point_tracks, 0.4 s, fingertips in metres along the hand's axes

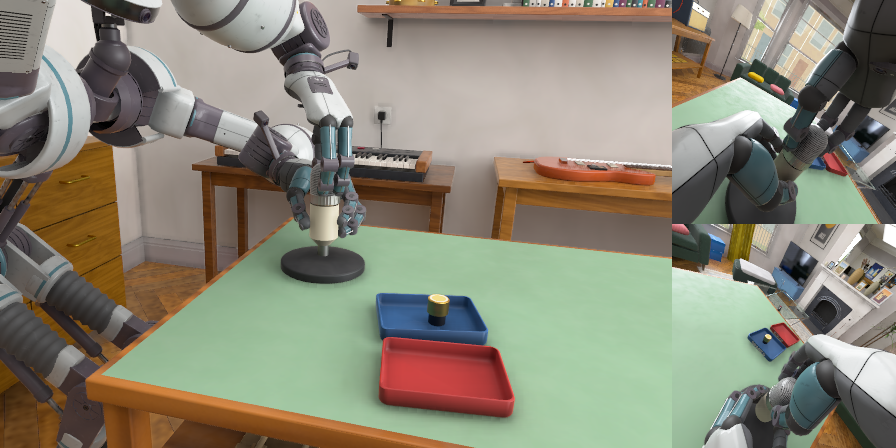R -14 -70 833, -3 96 29, 31 28 -91, 38, tips 22 29 153, 31 87 154, 5 88 154. L -21 -5 855, 1 68 -73, -100 -2 -3, 39, tips 23 -29 153, 31 -88 155, 7 -89 154. Camera 323, 3 -96 -29
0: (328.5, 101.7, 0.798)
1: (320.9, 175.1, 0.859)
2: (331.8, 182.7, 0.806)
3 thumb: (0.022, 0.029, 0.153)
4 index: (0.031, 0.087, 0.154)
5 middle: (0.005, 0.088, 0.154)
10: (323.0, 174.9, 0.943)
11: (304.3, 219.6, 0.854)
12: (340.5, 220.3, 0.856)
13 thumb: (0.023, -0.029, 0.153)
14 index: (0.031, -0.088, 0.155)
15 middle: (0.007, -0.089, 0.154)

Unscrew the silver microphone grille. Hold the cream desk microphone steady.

0: (327.7, 100.9, 0.798)
1: (313.3, 176.5, 0.841)
2: (338.1, 179.6, 0.825)
3 thumb: (0.023, 0.047, 0.148)
4 index: (0.029, 0.074, 0.151)
5 middle: (0.006, 0.081, 0.152)
10: (322.8, 178.1, 0.945)
11: (308.5, 223.3, 0.857)
12: (335.5, 224.0, 0.858)
13 thumb: (0.022, -0.064, 0.141)
14 index: (0.029, -0.061, 0.147)
15 middle: (0.006, -0.074, 0.150)
